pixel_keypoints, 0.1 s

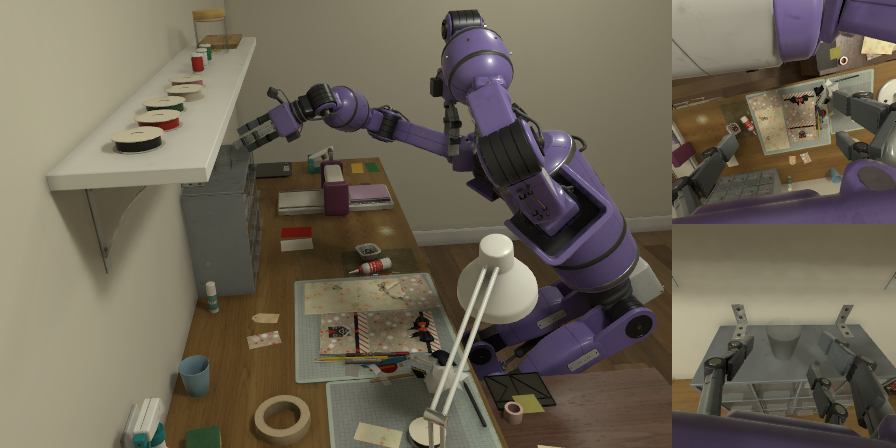R -258 -232 1526, -88 42 21, 8 -30 95, 86. L 271 -179 1228, 5 89 45, 8 44 -89, 128. Camera 869, -3 -89 -45

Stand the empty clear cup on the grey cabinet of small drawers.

R454337495413372495422363496 L621300500628396500610365500
